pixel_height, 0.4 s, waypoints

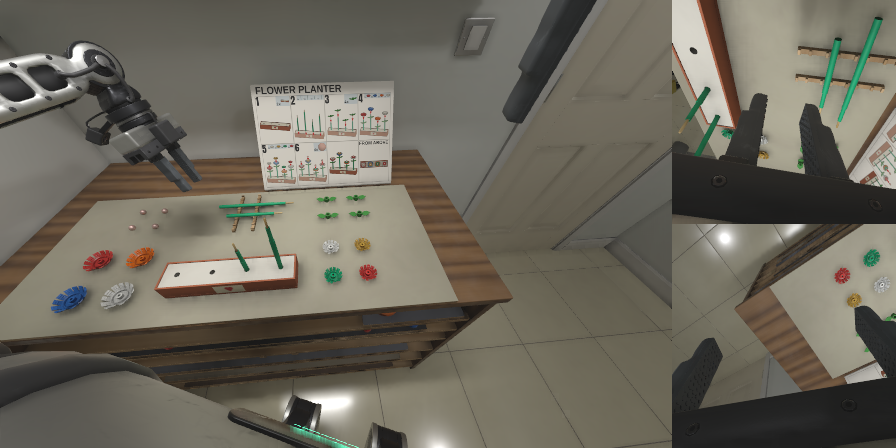R 191 59 158, 0 100 0, -97 0 26, 110. L -314 291 392, 33 93 -12, 11 9 99, 29. Base. Camera 468, 0 74 68, 100 0 0

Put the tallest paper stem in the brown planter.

R620108409 L223188112507490548500 B500500500
